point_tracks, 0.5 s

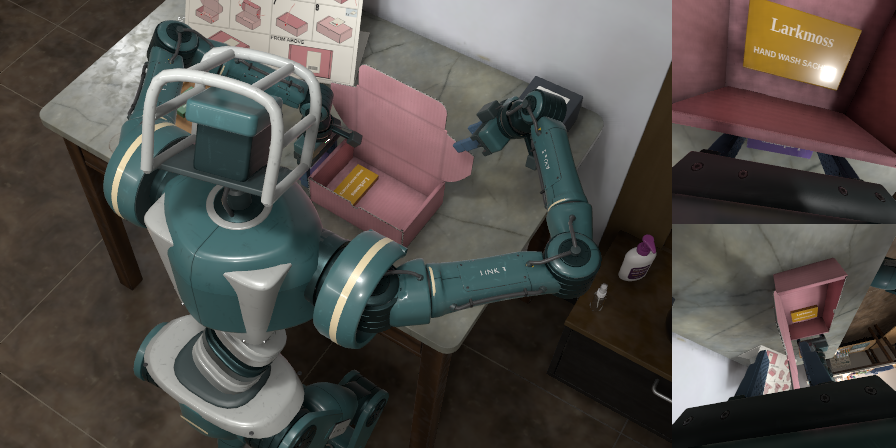R 253 -165 1743, -50 15 85, -60 65 -47, 44. L -38 -123 1993, 0 58 82, -58 67 -47, 84. Base. Camera 1569, -1 -58 -82
0: (508.6, 121.6, 1.641)
1: (475.6, 126.8, 1.758)
2: (458.1, 147.0, 1.729)
10: (316.6, 130.7, 1.895)
11: (303.6, 182.1, 1.969)
12: (331.4, 151.8, 2.018)
base: (0.000, 0.000, 0.000)

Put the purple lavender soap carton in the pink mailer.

0: (508.5, 121.5, 1.641)
1: (475.5, 126.7, 1.758)
2: (458.0, 147.0, 1.728)
10: (315.0, 108.7, 1.841)
11: (303.1, 161.0, 1.917)
12: (329.1, 133.2, 1.961)
